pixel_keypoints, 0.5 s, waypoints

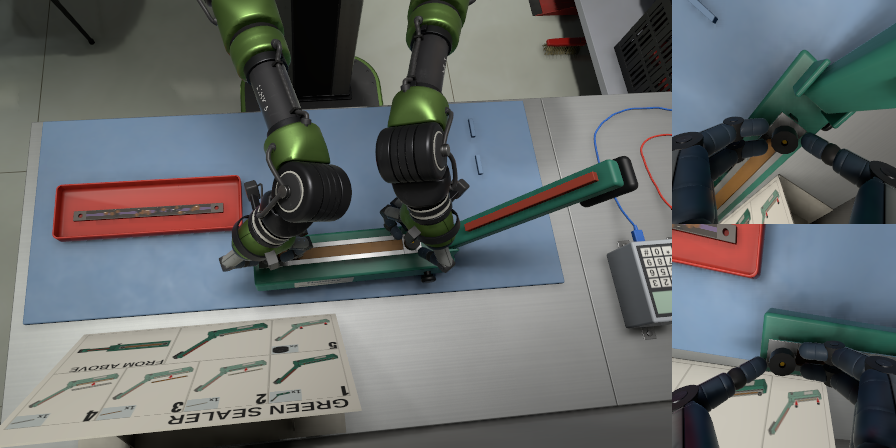R -107 53 827, -5 31 95, 93 -33 16, 31, tips 0 -25 129, 12 23 131, -12 23 131. L 125 31 851, -8 31 95, 66 73 -18, 31, tips 0 25 129, 12 -23 131, -12 -23 131. Base. Camera 1756, 6 -32 -95

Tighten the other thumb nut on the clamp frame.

R427514501431568497433526504t500501500i500501500m500501500 L591493498589521509558535487t500499500i500500500m500499500 B500500500
